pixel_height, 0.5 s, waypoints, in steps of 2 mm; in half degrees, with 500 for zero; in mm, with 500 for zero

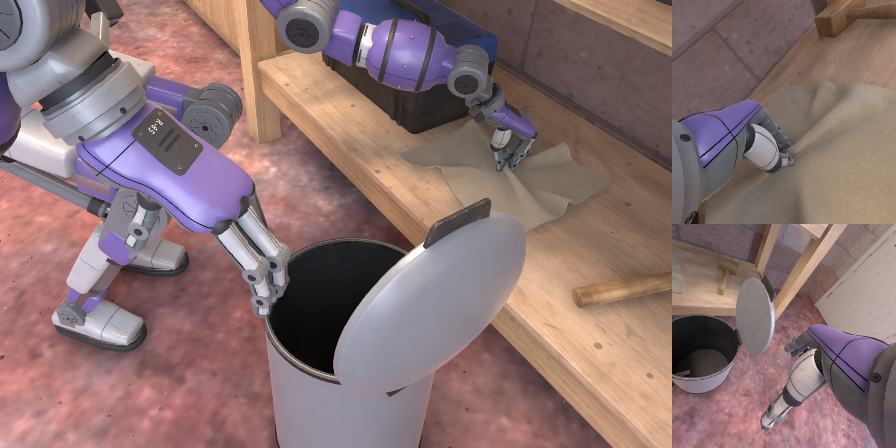R -101 344 329, -10 99 2, 96 10 -27, 96, tips 15 -12 123, 21 106 124, 4 106 125, -13 107 122. L 341 700 927, 1 100 -1, -100 1 -6, 1, tips 15 -34 125, 20 -50 125, 4 -50 125, -12 -47 122. Camera 962, 1 68 73, 100 -1 0

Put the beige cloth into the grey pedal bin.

R204258309t500500500i500500500r500500500 L508149155502502499499t505465485i498519491m500510495r500499500
